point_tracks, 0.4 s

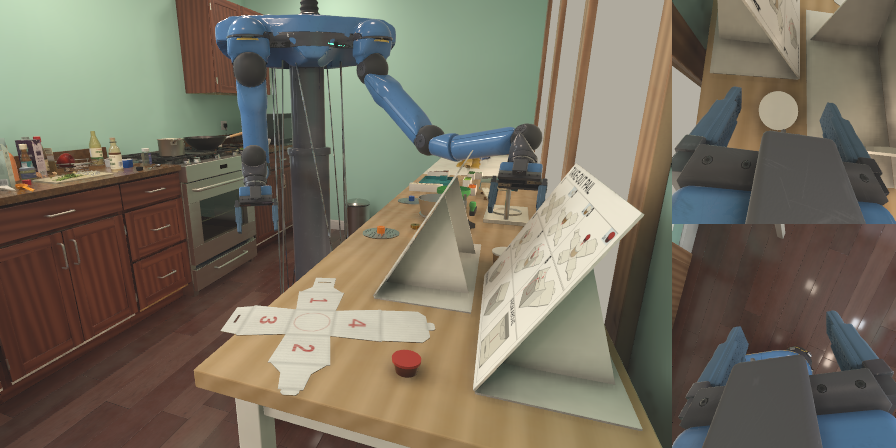R -231 11 1198, 10 97 -21, -98 6 -17, 94. L 423 -37 961, -33 84 -43, -88 -12 45, 94. Base. Camera 376, -2 -96 -27
0: (254.7, 188.1, 1.223)
1: (276.3, 225.6, 1.208)
2: (237.2, 228.0, 1.189)
10: (520.1, 168.0, 1.013)
11: (488.0, 205.0, 0.986)
12: (540.1, 209.7, 0.935)
base: (0.000, 0.000, 0.000)

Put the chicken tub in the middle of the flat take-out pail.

0: (255.6, 199.8, 1.233)
1: (277.0, 237.2, 1.218)
2: (238.2, 239.8, 1.198)
10: (518.6, 182.3, 1.022)
11: (486.8, 219.4, 0.996)
12: (538.3, 224.8, 0.944)
